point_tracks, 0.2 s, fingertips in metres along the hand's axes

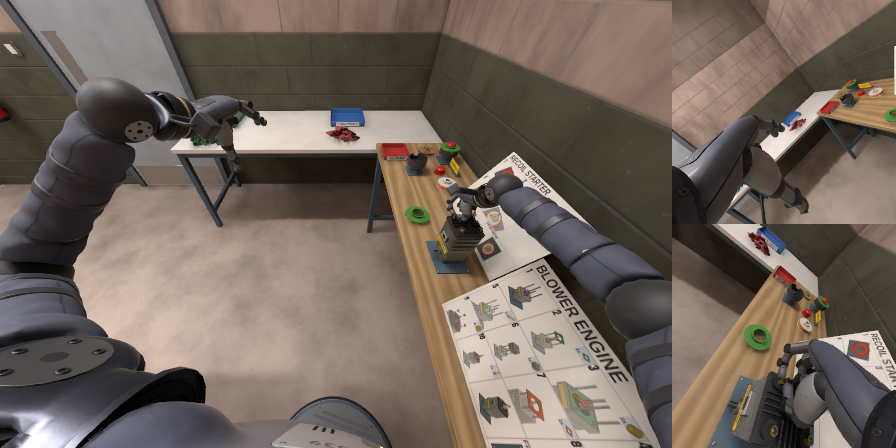R 396 -23 743, 0 69 72, 14 -71 68, 0, tips 10 37 106, 26 53 108, 6 45 69, -10 42 62, -21 41 56. L -189 -175 483, 17 29 94, -32 92 -23, 96, tips 15 13 123, 24 -106 124, 6 -106 126, -10 -40 66, -22 -39 60. Base. Camera 1555, 0 -69 -72
0: (470.2, 186.8, 0.656)
1: (455.2, 218.1, 0.736)
2: (453.9, 213.9, 0.750)
3 thumb: (0.010, 0.037, 0.106)
4 index: (0.026, 0.053, 0.108)
5 middle: (0.006, 0.045, 0.069)
6 ring: (-0.010, 0.042, 0.062)
7 little: (-0.021, 0.041, 0.056)
10: (208.5, 95.7, 0.371)
11: (236.3, 164.9, 0.470)
12: (258.1, 119.9, 0.497)
13 thumb: (0.015, 0.013, 0.123)
14 index: (0.024, -0.106, 0.124)
15 middle: (0.006, -0.106, 0.126)
16 ring: (-0.010, -0.040, 0.066)
17 little: (-0.022, -0.039, 0.060)
base: (0.000, 0.000, 0.000)

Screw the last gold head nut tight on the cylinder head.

0: (470.2, 186.9, 0.656)
1: (455.2, 218.3, 0.736)
2: (453.9, 214.0, 0.750)
3 thumb: (0.015, 0.042, 0.105)
4 index: (0.022, 0.048, 0.105)
6 ring: (-0.010, 0.042, 0.061)
10: (208.5, 95.7, 0.370)
11: (236.3, 164.9, 0.470)
12: (258.1, 119.9, 0.497)
16 ring: (-0.010, -0.040, 0.065)
17 little: (-0.021, -0.039, 0.059)
